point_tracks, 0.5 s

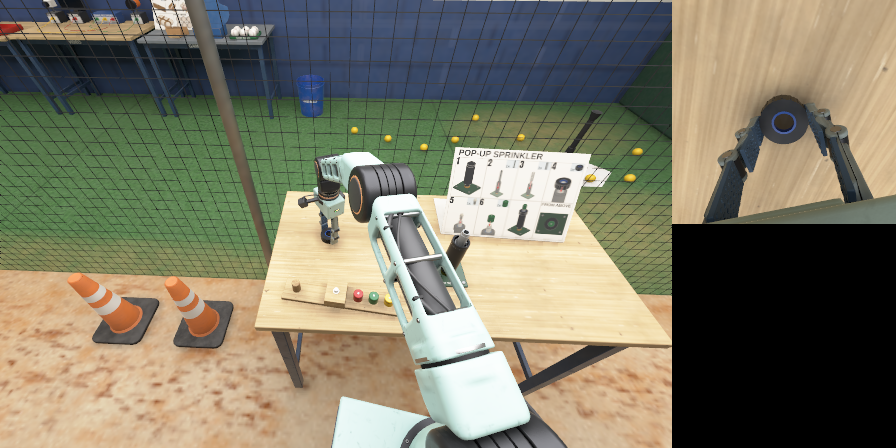R -24 30 990, -1 67 75, -51 -64 57, 56. Base. Camera 777, 0 -68 -74
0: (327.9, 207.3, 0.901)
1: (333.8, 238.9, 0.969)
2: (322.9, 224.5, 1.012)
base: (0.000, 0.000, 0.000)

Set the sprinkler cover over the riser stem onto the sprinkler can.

0: (329.8, 200.3, 0.875)
1: (334.7, 231.8, 0.947)
2: (325.2, 220.2, 0.982)
